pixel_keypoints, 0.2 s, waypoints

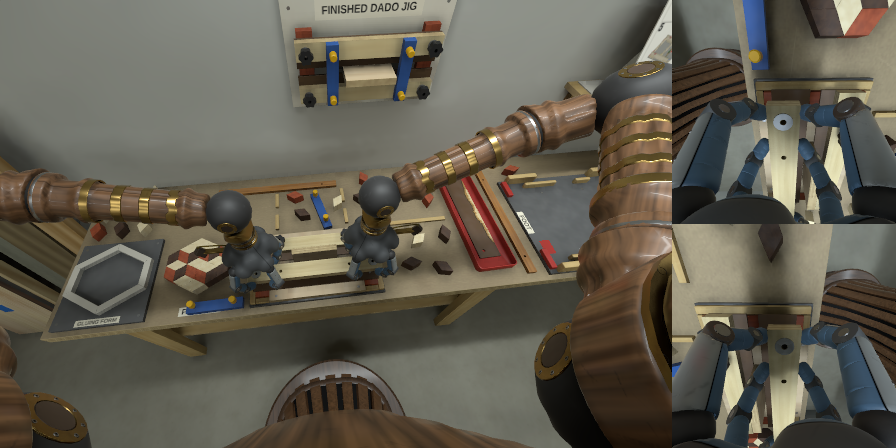R 86 105 779, 0 56 83, -61 66 -44, 61, tips 0 -41 178, 40 2 178, 2 40 178, -40 -2 178. L -200 134 762, 0 55 83, -78 -52 35, 60, tips 0 40 178, 41 -2 178, 2 -40 178, -39 1 177. Base. Camera 784, 0 -55 -83

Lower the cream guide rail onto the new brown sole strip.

R534523505535544500522568508t500509497i488492496m494488496r511506496 L415542504418562500434582507t500490496i487508495m493513495r510494496 B500500500
